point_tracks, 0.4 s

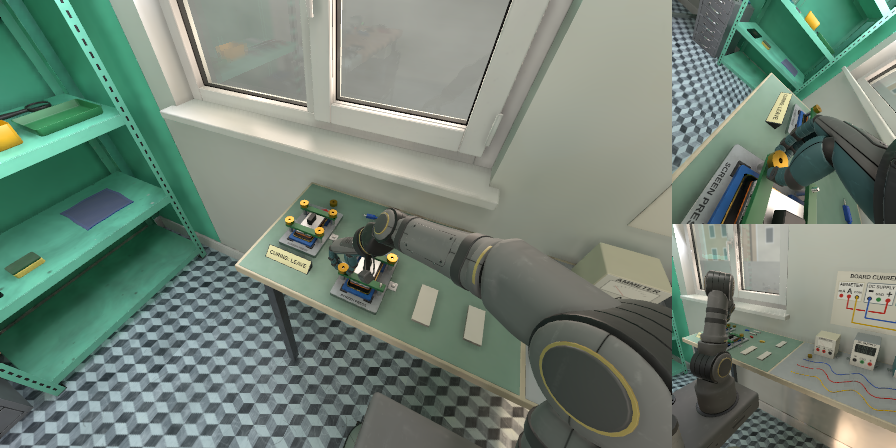R 16 105 647, 1 70 71, -80 -42 43, 18, tips 11 23 104, 16 54 106, 3 53 105. Base. Head 26 45. Camera 592, 0 -70 -71
0: (342.0, 232.8, 0.562)
1: (348.1, 270.8, 0.639)
2: (335.3, 263.0, 0.655)
3: (0.011, 0.023, 0.104)
4: (0.016, 0.054, 0.106)
5: (0.003, 0.053, 0.105)
base: (0.000, 0.000, 0.000)
head: (0.459, 0.794)

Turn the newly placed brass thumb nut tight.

0: (342.8, 232.5, 0.562)
1: (343.0, 270.6, 0.639)
2: (340.5, 262.9, 0.655)
3: (0.016, 0.049, 0.094)
4: (0.016, 0.034, 0.098)
5: (0.004, 0.045, 0.102)
head: (0.457, 0.794)
